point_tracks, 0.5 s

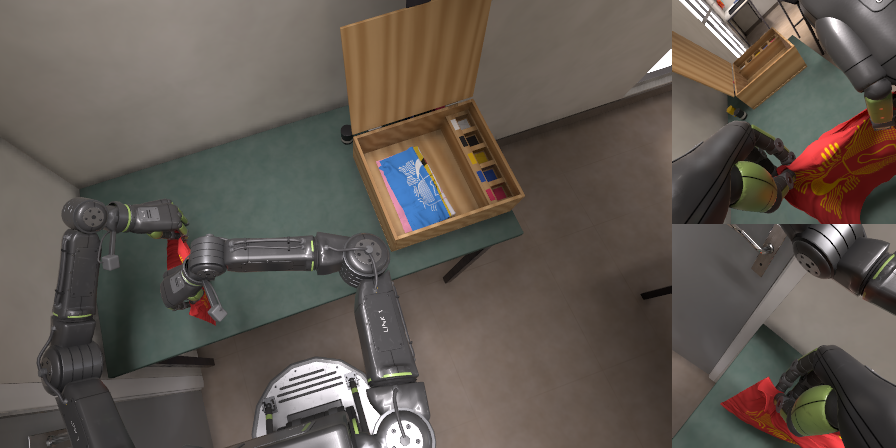R -322 171 962, 4 31 95, -94 35 -8, 0, tips 18 51 119, 21 63 124, 5 43 123, -12 51 122, -28 53 109. L -377 26 1010, 3 33 94, -94 32 -8, 0, tips 19 -49 120, 28 -57 126, 4 -45 122, -12 -47 122, -27 -49 110. Base. Camera 1194, -3 -32 -95
0: (171.8, 289.8, 0.848)
1: (197.3, 296.6, 0.963)
2: (188.8, 299.8, 0.962)
3: (0.018, 0.051, 0.119)
4: (0.021, 0.063, 0.124)
5: (0.005, 0.043, 0.123)
6: (-0.012, 0.051, 0.122)
7: (-0.028, 0.053, 0.109)
10: (155.3, 216.9, 0.897)
11: (172.7, 235.4, 1.009)
12: (180.9, 232.7, 1.011)
13: (0.019, -0.049, 0.120)
14: (0.028, -0.057, 0.126)
15: (0.004, -0.045, 0.122)
16: (-0.012, -0.047, 0.122)
17: (-0.027, -0.049, 0.110)
base: (0.000, 0.000, 0.000)

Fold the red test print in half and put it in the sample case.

0: (171.8, 289.9, 0.848)
1: (197.4, 296.7, 0.963)
2: (188.9, 299.9, 0.962)
3: (0.019, 0.069, 0.109)
4: (0.020, 0.049, 0.120)
5: (0.005, 0.038, 0.120)
7: (-0.028, 0.054, 0.109)
10: (155.3, 216.7, 0.898)
11: (172.7, 235.3, 1.010)
12: (180.9, 232.5, 1.012)
13: (0.019, -0.070, 0.108)
14: (0.020, -0.037, 0.117)
15: (0.005, -0.042, 0.120)
